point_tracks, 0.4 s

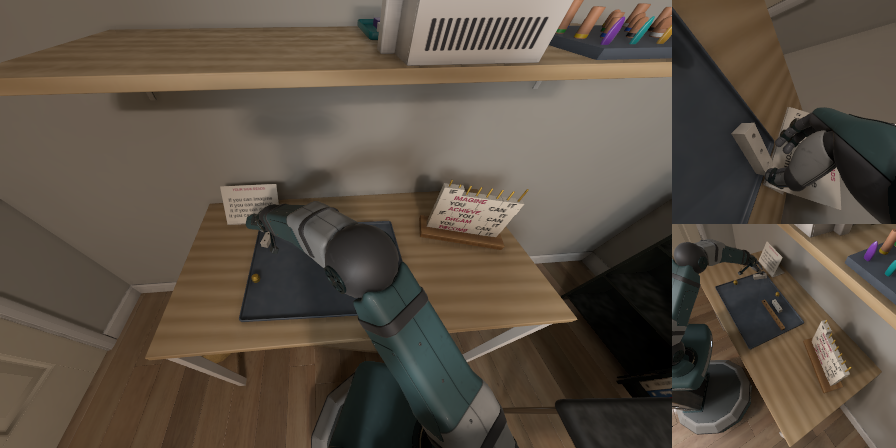R -248 11 814, 14 14 98, -97 -16 16, 34, tips 15 22 124, 24 72 125, 6 71 125. Base. Head 26 49. Camera 1437, 0 -66 -75
0: (249.6, 221.0, 0.696)
1: (273.5, 227.2, 0.809)
2: (259.8, 224.7, 0.818)
3: (0.015, 0.022, 0.124)
4: (0.024, 0.072, 0.125)
5: (0.006, 0.071, 0.125)
base: (0.000, 0.000, 0.000)
head: (0.445, 0.848)

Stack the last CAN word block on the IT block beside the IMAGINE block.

0: (250.1, 221.7, 0.700)
1: (273.8, 227.7, 0.813)
2: (260.1, 225.3, 0.822)
